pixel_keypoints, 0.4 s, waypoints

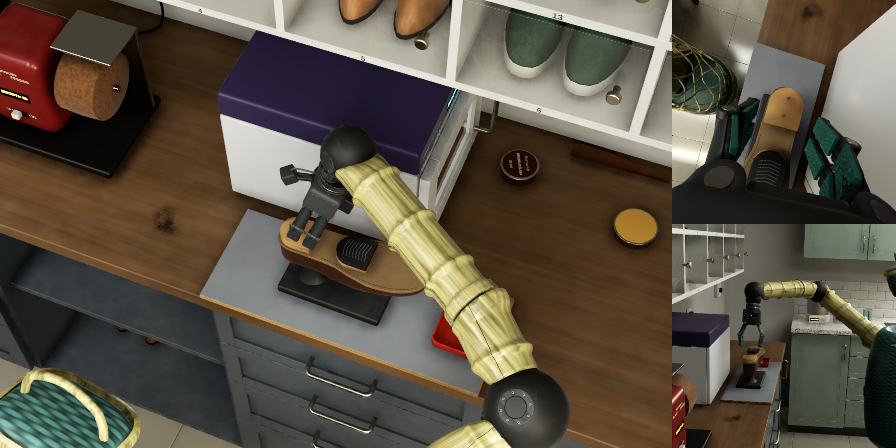R -40 -9 1920, -26 44 86, 40 -77 51, 71. Camera 1783, -2 -56 -83

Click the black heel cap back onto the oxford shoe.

R553487499501543494521482495
